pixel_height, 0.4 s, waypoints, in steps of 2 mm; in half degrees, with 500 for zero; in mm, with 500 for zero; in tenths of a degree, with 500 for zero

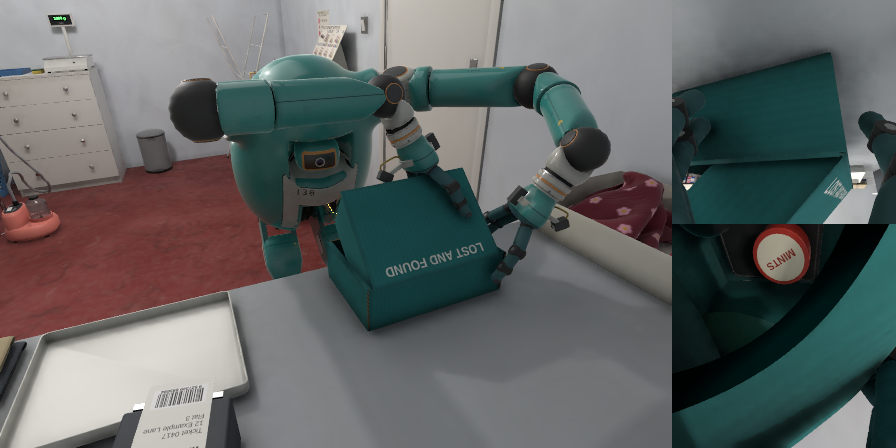R 192 327 700, 49 87 -5, -32 23 92, 84, tips 0 -66 142, 12 33 146, -12 38 146. L 262 402 640, -56 83 1, -2 0 -100, 116, tips 0 67 146, 12 -66 146, -12 -66 147. Base. Camera 1238, -2 46 89, 100 4 0

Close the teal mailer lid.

R441212447511501507493t500528504i500503500m500499500 L486253418500500500499t500500500i500500500m500500500 B500500500
